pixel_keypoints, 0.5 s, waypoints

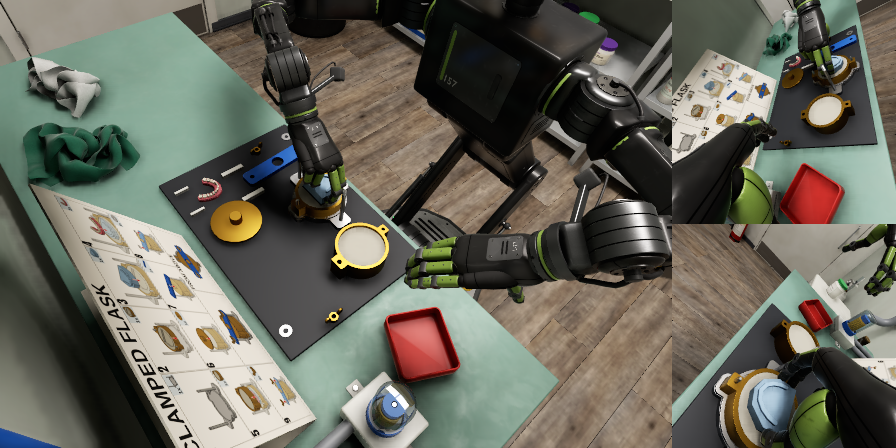R -32 -79 849, -15 61 78, 63 66 -40, 56, tips 15 12 124, 24 83 125, 6 83 125, -10 43 56, -22 42 51. L 183 84 619, -7 58 81, 95 29 -12, 96, tips 15 29 114, 21 -122 114, 4 -122 115, -12 -123 112, -29 -119 90. Base. Camera 1618, 7 -57 -82

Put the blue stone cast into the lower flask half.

R487375501473427502492456510t501523496i499488499m500489498r499500500l501499501 L656517501666606500586568501t500500500i500500500m500500500r500500500l500500500 B500500500
